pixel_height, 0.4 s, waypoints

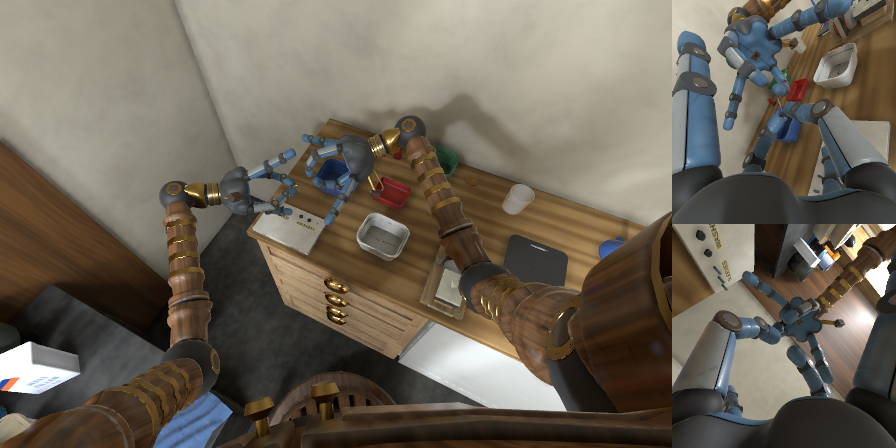R -68 693 565, -90 37 -23, -36 -93 -9, 20, tips 0 -20 163, 146 0 157, 0 20 163, -146 0 158. L -126 715 551, 96 17 24, 24 0 -97, 6, tips 0 13 178, 128 0 172, 0 -13 178, -115 0 177. Base. Head -13 58. Camera 910, 0 85 52, 100 0 0

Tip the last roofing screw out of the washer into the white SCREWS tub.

R294184201500500500501t500500500i499500501m500500500r500500500 L289186196500500500494t500487492i501500500m499518489r500500500 B500500500 E500500
